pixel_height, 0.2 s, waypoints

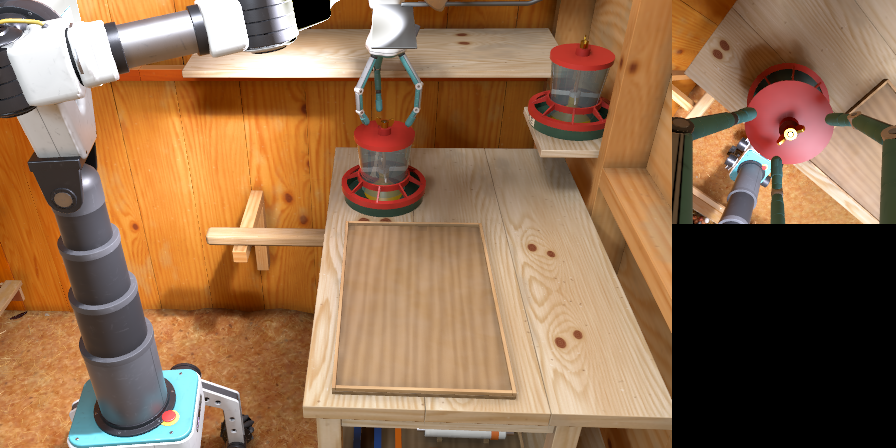R 89 642 1341, -1 100 0, 18 0 -98, 85, tips 0 -45 200, 42 41 198, -42 12 198. Base. Camera 840, -1 57 82, 100 2 0

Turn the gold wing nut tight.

R375104222500497500522t500484500i512491501m488518501 B500500500
